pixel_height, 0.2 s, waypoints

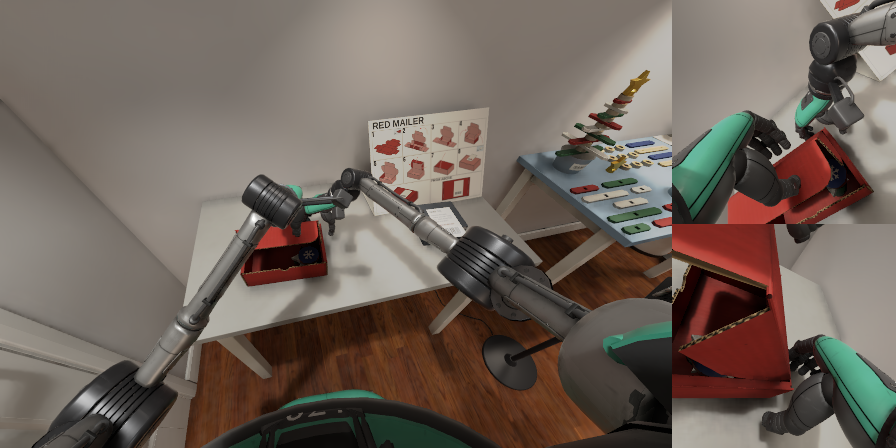R -51 564 476, 0 100 -4, -96 1 28, 65, tips 15 6 124, 21 86 126, 4 87 126, -13 88 122, -27 88 110. L -87 415 370, -1 99 10, 12 10 -99, 36, tips 15 -21 124, 21 -72 125, 4 -72 125, -12 -73 122, -28 -75 109. Base. Head -8 46. Camera 606, 0 75 66, 100 -1 0

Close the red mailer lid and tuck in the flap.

R317228042500500500501t500499500i500500500m500500500l500501500 L296222190500500500501t500500500i500500500r500500500l500500500 B500500500
